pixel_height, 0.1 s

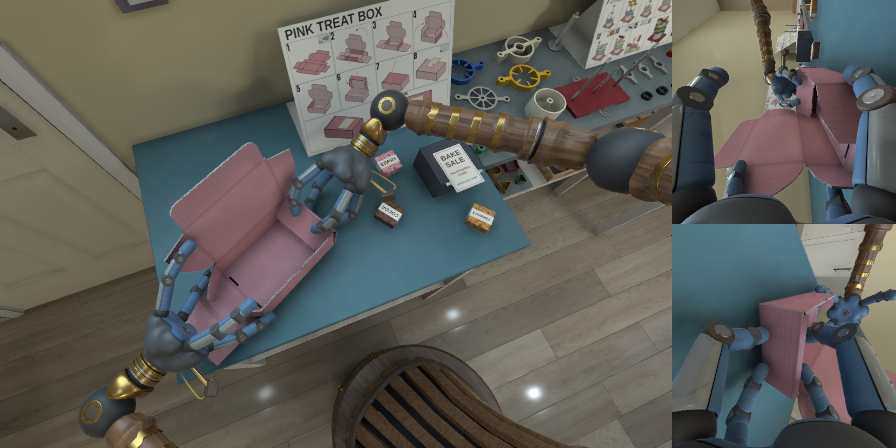R -39 706 305, -57 52 -64, -77 -62 18, 66, tips 0 -43 179, 43 1 180, 1 42 179, -45 -3 180. L -190 649 137, 66 -4 75, 56 70 -45, 195, tips 0 113 177, 108 0 179, 0 -108 179, -113 -2 177. Base. Camera 763, 2 93 38, 100 -2 0

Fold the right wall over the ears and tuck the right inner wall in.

R313212065504500496498t500502500i498498499m499499500r501502499 L231285108501499500500t500497501i501500500m500499499r503503501 B500500500
